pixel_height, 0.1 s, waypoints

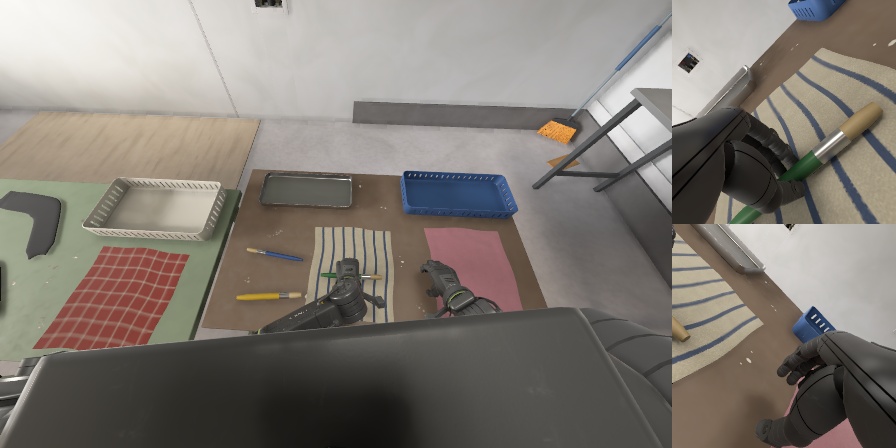R 252 620 173, -2 98 18, -7 -18 98, 45, tips 12 10 104, 18 68 106, 3 68 105, -10 69 102, -23 70 91. L 46 675 208, 0 100 9, -7 9 -99, 11, tips 12 -24 104, 18 -48 105, 3 -48 105, -10 -48 102, -23 -43 92. Base. Head -5 60. Camera 691, 0 87 50, 100 0 0

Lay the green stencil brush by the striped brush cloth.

R425280072500500500499t500500500i500500500r500499500 L350273019499500500489t500500500m500500500r500499500 B500501500 E504498
